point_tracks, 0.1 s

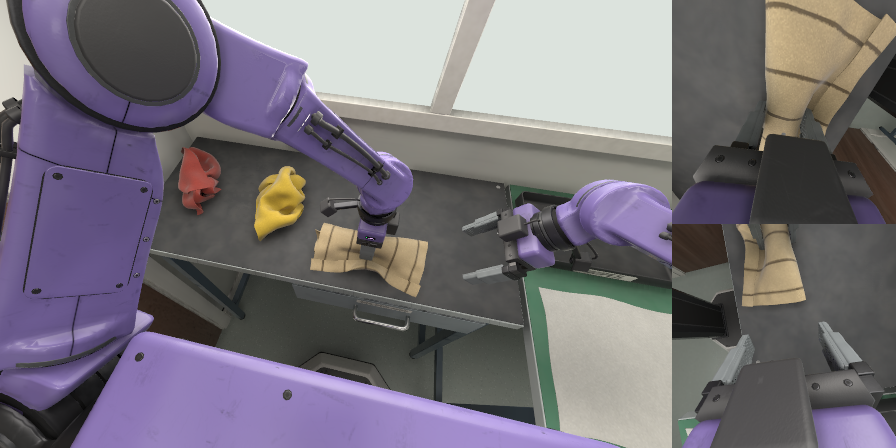R 260 55 530, -51 35 78, 22 -83 51, 94. L 72 42 612, 0 53 85, -22 83 -52, 50. Base. Head 12 58. Camera 1358, 0 -53 -85
0: (540.3, 231.9, 0.436)
1: (472.4, 279.9, 0.501)
2: (470.7, 227.1, 0.559)
10: (374.4, 211.5, 0.510)
11: (364.9, 256.4, 0.594)
12: (370.1, 228.9, 0.630)
base: (0.000, 0.000, 0.000)
head: (0.211, 1.013)

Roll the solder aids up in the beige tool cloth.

0: (540.2, 231.7, 0.436)
1: (472.3, 279.8, 0.501)
2: (470.6, 227.0, 0.559)
10: (374.3, 211.3, 0.511)
11: (365.0, 255.8, 0.595)
12: (370.0, 229.3, 0.630)
